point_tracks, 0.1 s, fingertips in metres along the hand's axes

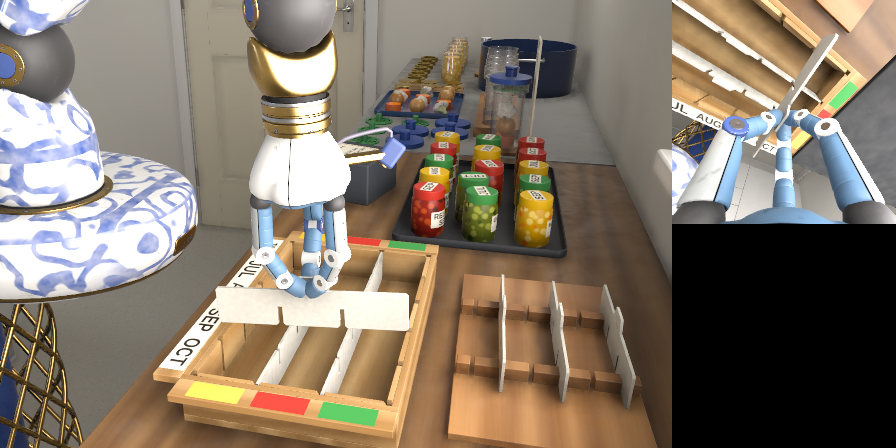R -27 55 635, 4 92 39, -17 39 -90, 0, tips 0 -10 147, 6 3 146, -6 3 146. Base. Camera 427, 0 -92 -39
0: (298.6, 160.1, 0.588)
1: (308.4, 275.4, 0.644)
2: (304.0, 285.3, 0.626)
3 thumb: (0.000, -0.010, 0.147)
4 index: (0.006, 0.003, 0.146)
5 middle: (-0.006, 0.003, 0.146)
base: (0.000, 0.000, 0.000)

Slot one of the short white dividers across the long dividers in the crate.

0: (296.7, 174.6, 0.592)
1: (307.1, 288.0, 0.648)
2: (301.6, 298.1, 0.630)
3 thumb: (0.000, 0.004, 0.139)
4 index: (-0.005, -0.008, 0.137)
5 middle: (0.005, -0.008, 0.137)
